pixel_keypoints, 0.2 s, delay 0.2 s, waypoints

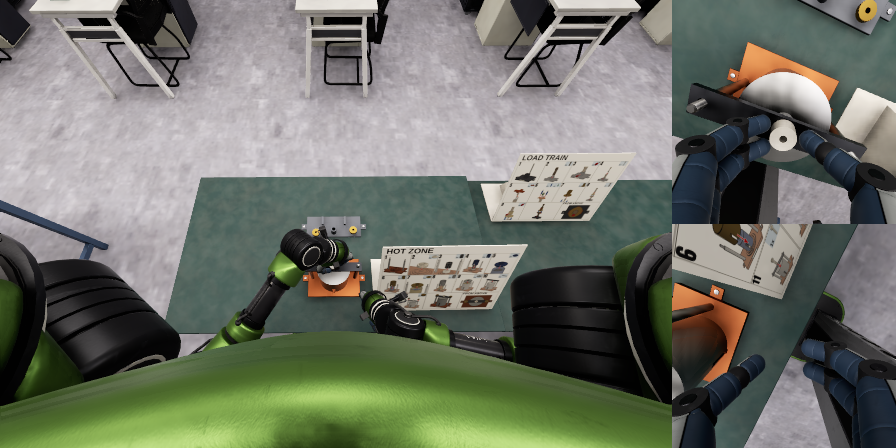R 102 258 747, 0 41 91, 49 79 -36, 33, tips 0 -26 146, 12 24 146, -12 24 147. L -7 127 795, 1 40 92, 96 -27 10, 25, tips 0 23 145, 12 -20 147, -12 -19 146. Base. Head 0 66. Camera 968, 0 -41 -91

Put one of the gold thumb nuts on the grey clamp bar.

R540624500530620498539641502t500500500i500499500m500500500 L496536477506551482487559479t500507500i500492500m500491500 B500500500
